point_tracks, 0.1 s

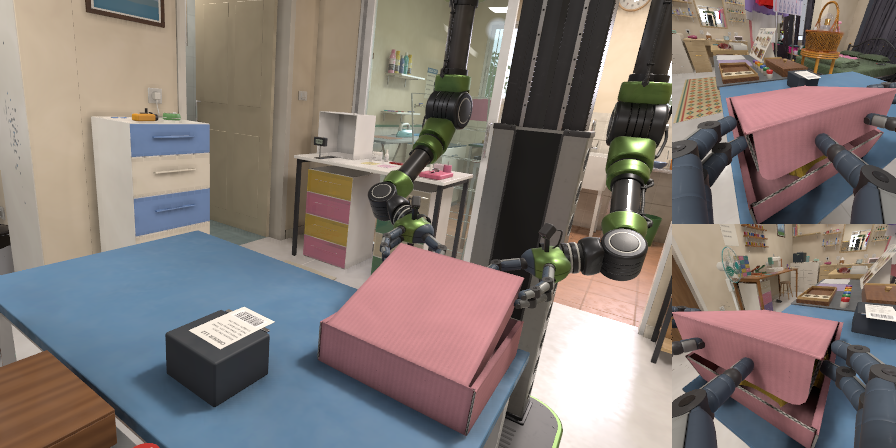R 160 75 877, -14 54 -83, -99 -14 8, 77, tips 0 -42 145, 12 59 147, -12 46 147. L 302 114 782, -88 33 -33, -42 -26 87, 79, tips 0 43 146, 12 -59 147, -12 -47 147. Base. Camera 1188, 8 -96 -28
0: (412.3, 227.1, 0.977)
1: (436.7, 262.7, 0.873)
2: (389.4, 256.0, 0.881)
3: (0.000, -0.042, 0.145)
4: (0.012, 0.059, 0.147)
5: (-0.012, 0.046, 0.147)
10: (547.3, 261.5, 0.821)
11: (480.6, 275.6, 0.824)
12: (521.3, 296.3, 0.739)
13: (0.000, 0.043, 0.146)
14: (0.012, -0.059, 0.147)
15: (-0.012, -0.047, 0.147)
base: (0.000, 0.000, 0.000)

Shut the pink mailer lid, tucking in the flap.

0: (412.5, 227.4, 0.976)
1: (432.8, 262.4, 0.873)
2: (393.2, 256.6, 0.879)
3: (0.000, -0.038, 0.145)
5: (-0.012, 0.038, 0.147)
10: (546.6, 261.2, 0.821)
11: (483.3, 277.2, 0.817)
12: (517.5, 294.3, 0.746)
13: (0.000, 0.039, 0.146)
15: (-0.012, -0.039, 0.147)
